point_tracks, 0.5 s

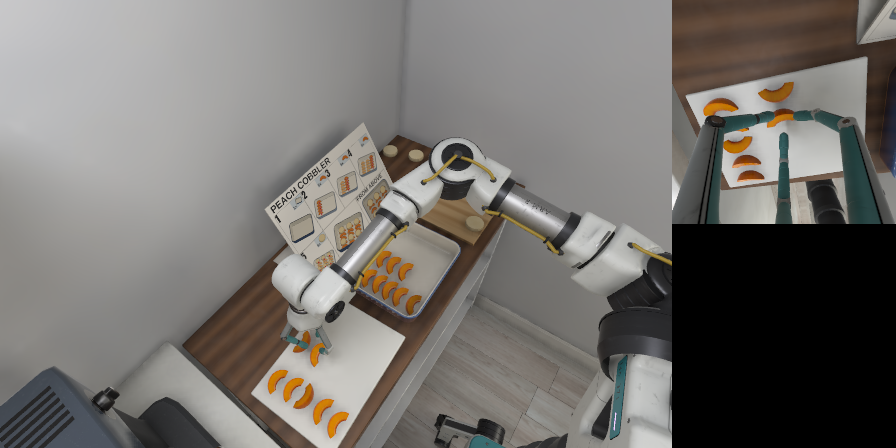R -51 291 973, 7 64 77, 97 -22 9, 33, tips 0 -23 199, 20 12 200, -20 11 200. Base. Camera 989, -7 -63 -77
0: (307.9, 319.5, 0.881)
1: (303.4, 344.5, 0.970)
2: (324.6, 339.1, 0.975)
3: (0.000, -0.023, 0.199)
4: (0.020, 0.012, 0.200)
5: (-0.020, 0.011, 0.200)
base: (0.000, 0.000, 0.000)

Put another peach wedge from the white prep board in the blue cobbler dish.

0: (309.4, 325.9, 0.905)
1: (304.2, 349.7, 0.995)
2: (326.6, 343.9, 1.000)
3: (0.000, -0.025, 0.200)
4: (0.022, 0.013, 0.200)
5: (-0.022, 0.012, 0.200)
